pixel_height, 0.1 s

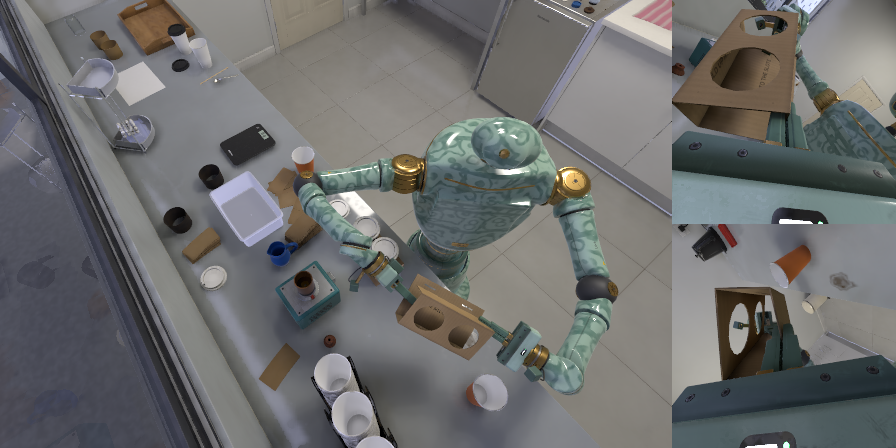R 155 900 274, 69 48 -54, -12 81 57, 1. L 331 910 213, -79 -2 61, 52 -54 66, 1. Base. Camera 1199, -4 87 49, 100 5 0

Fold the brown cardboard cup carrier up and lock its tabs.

R409298298502503497499 L478322283490496503499
